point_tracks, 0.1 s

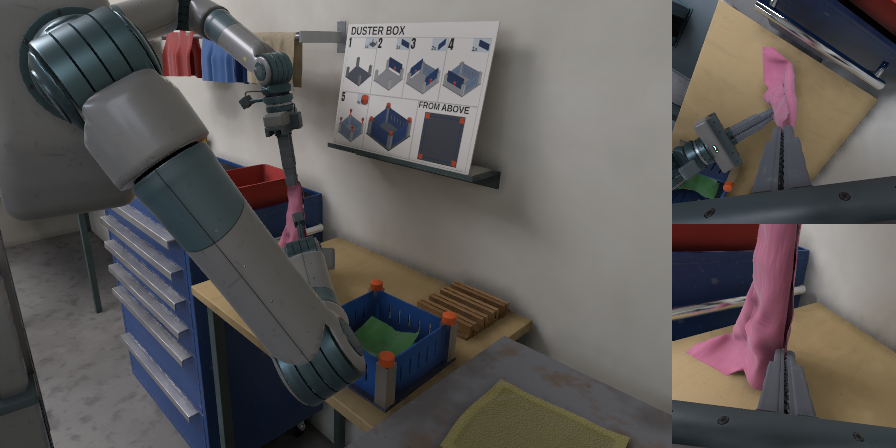R -73 93 1221, -3 11 99, 100 -1 4, 2. L -107 -107 1189, 13 94 33, 18 -35 92, 2. Base. Camera 1428, 1 -93 -36
0: (304.6, 258.6, 1.102)
1: (301.5, 260.5, 1.221)
2: (310.3, 260.4, 1.221)
10: (282.5, 129.5, 1.150)
11: (292.0, 177.7, 1.200)
12: (289.6, 180.1, 1.179)
base: (0.000, 0.000, 0.000)

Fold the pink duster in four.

0: (305.6, 252.3, 1.090)
1: (301.7, 256.6, 1.208)
2: (309.8, 256.5, 1.210)
10: (280.1, 126.9, 1.147)
11: (289.6, 175.1, 1.198)
12: (286.4, 177.8, 1.175)
